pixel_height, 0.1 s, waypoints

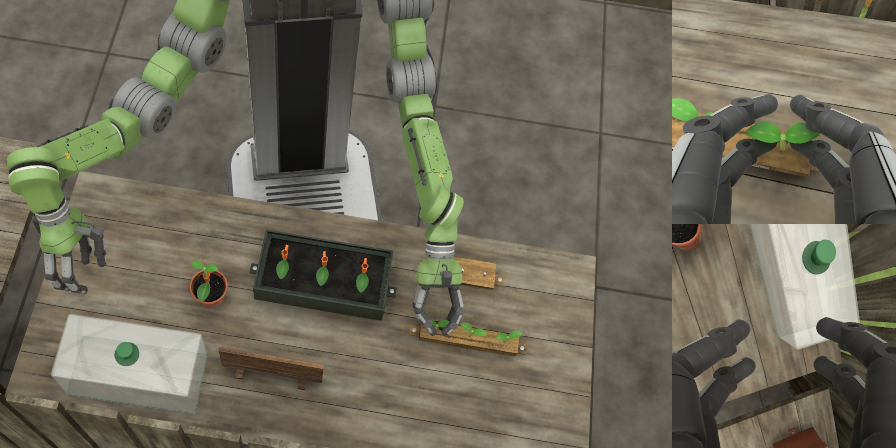R -407 1564 648, 18 92 -34, -34 -27 -90, 53, tips 18 -35 147, 18 34 147, -18 34 147, -18 -34 147. L 291 1754 618, 1 57 -82, -100 0 -2, 9, tips 18 12 147, 18 -13 147, -18 -13 147, -18 13 147. Base. Camera 1817, 4 90 44, 100 -4 0

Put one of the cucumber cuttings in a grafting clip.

R083271253500500500499t500500500i500500500m500500500r500500500 L436327060500500500494t500497500i500504500m500503500r500497500 B500500500
